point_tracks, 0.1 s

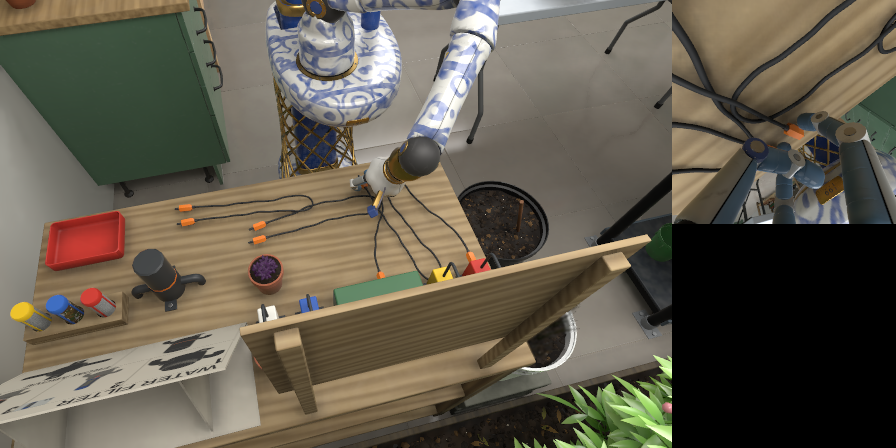R 78 -89 993, -29 14 95, -55 -83 -5, 36, tips 0 29 103, 21 12 147, -21 12 146. Base. Camera 818, 0 -52 -85
0: (388.4, 173.4, 0.879)
1: (373.9, 195.8, 0.994)
2: (361.2, 176.2, 0.991)
3: (0.000, 0.029, 0.103)
4: (0.021, 0.012, 0.147)
5: (-0.021, 0.012, 0.146)
base: (0.000, 0.000, 0.000)

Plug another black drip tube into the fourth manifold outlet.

0: (388.1, 175.6, 0.886)
1: (373.8, 197.7, 1.001)
2: (361.2, 178.3, 0.998)
3: (0.000, 0.029, 0.102)
4: (0.022, 0.012, 0.146)
